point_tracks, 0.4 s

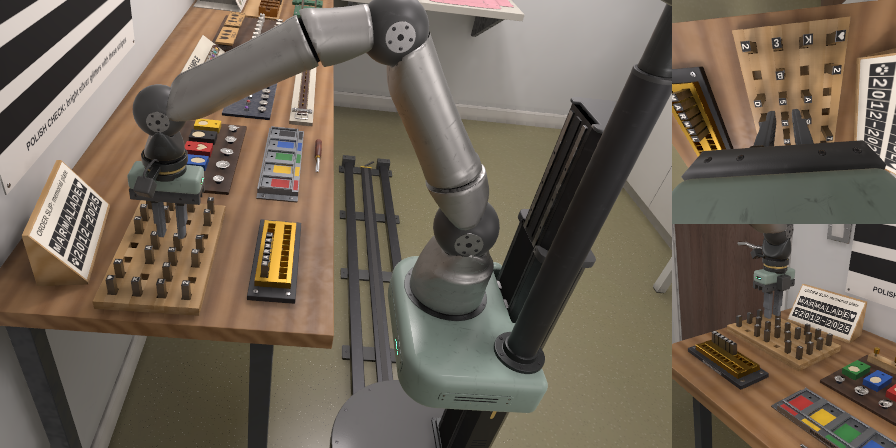R -284 9 936, -11 79 60, -99 -8 -7, 23. Base. Camera 687, 11 -79 -60
0: (165.1, 169.4, 0.864)
1: (183.4, 229.4, 0.937)
2: (158.2, 227.4, 0.934)
base: (0.000, 0.000, 0.000)

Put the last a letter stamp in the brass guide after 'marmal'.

0: (139.7, 177.0, 0.859)
1: (159.8, 236.4, 0.934)
2: (134.4, 234.5, 0.930)
